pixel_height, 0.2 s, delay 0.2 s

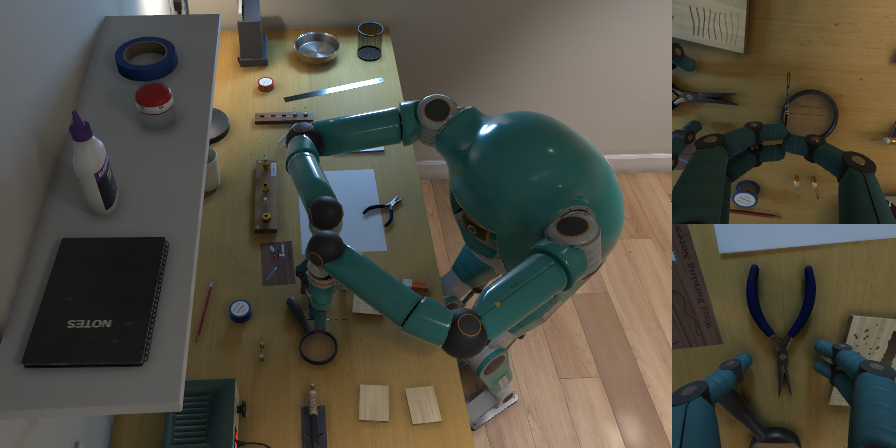R -8 1273 998, 0 100 0, 100 0 5, 67, tips 0 -44 145, 12 41 147, -12 40 146. L -24 1235 867, -7 100 0, 6 0 -100, 0, tips 0 7 129, 12 -6 131, -12 -6 130. Base. Camera 1294, 1 73 68, 100 -1 0

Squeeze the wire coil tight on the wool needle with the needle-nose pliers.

R323261043500498496504t500499500i500503500m500504500 L311305052500499500500t500498499i500503498m500504497 B500500500
